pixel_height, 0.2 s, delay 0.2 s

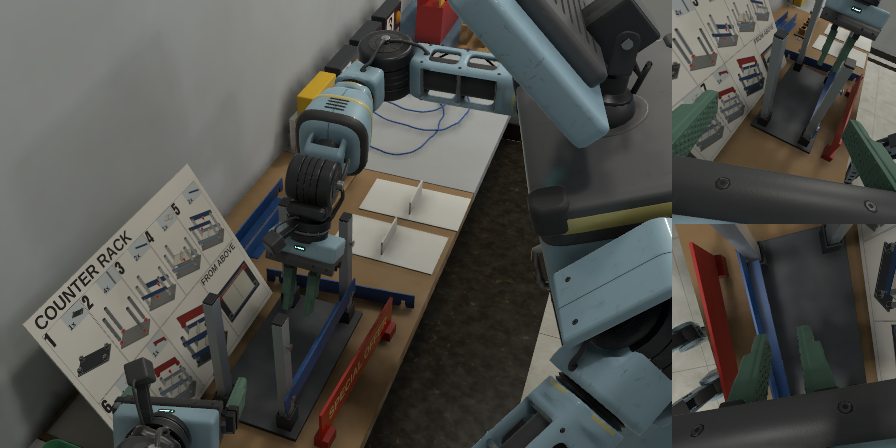R -64 823 834, -13 95 -28, -93 -2 38, 25. L -182 721 588, 7 40 91, 100 1 -8, 110. Base. Camera 986, 0 62 78, 100 1 0

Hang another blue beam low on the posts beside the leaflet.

R270247223501500502503 L191386264500500500500 B500500500
